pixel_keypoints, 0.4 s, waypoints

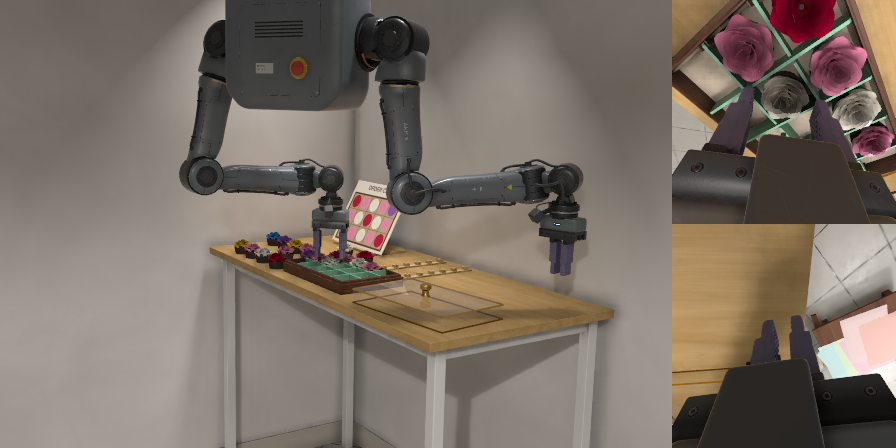R 518 104 1932, -1 99 17, 67 13 -73, 16. L -16 81 2313, -2 99 16, 97 5 -24, 60. Base. Camera 1299, 1 -99 -16

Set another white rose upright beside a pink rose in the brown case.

R725489500715564500728567500 L503459558516522557489519557 B500500500
